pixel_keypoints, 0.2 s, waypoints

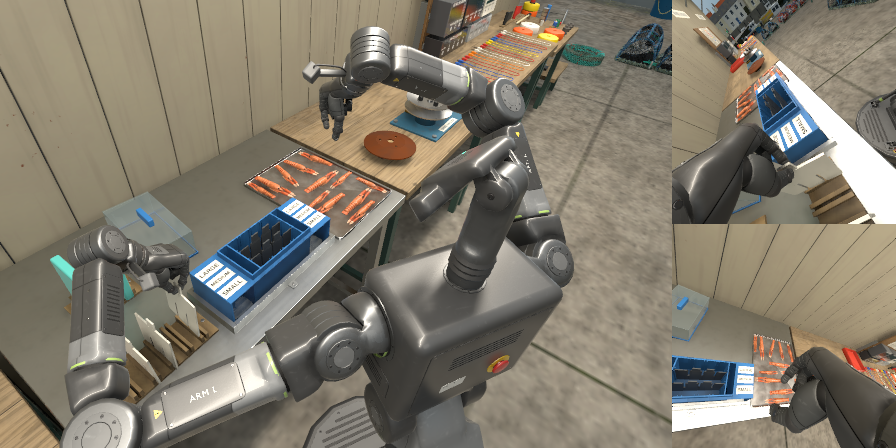R -11 -210 876, -7 73 68, -41 -64 65, 19, tips 15 23 124, 15 71 125, 7 44 75, -10 40 66, -21 39 59. L -349 139 873, -8 73 68, -58 52 -62, 0, tips 15 -39 124, 16 -53 125, 7 -44 67, -10 -40 60, -21 -39 54. Base. Camera 1753, 7 -73 -68

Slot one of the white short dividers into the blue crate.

R498277500t500500500i500500500m500500500r500500500l500500500 L324508451333573456340564457t502487496i503513495m500500497r500499497l500499498 B500500500
